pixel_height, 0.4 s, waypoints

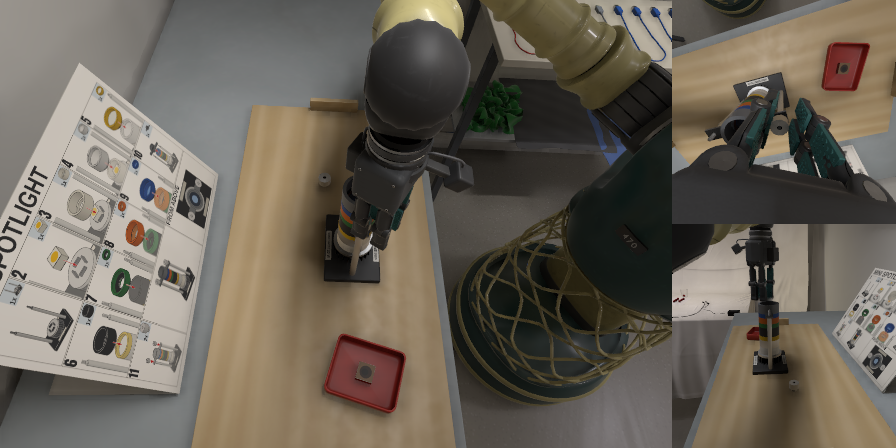R 77 444 272, 0 100 -1, -53 -1 -85, 25. Camera 655, 4 85 52, 100 -5 0

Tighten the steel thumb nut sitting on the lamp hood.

R368227212501585499493
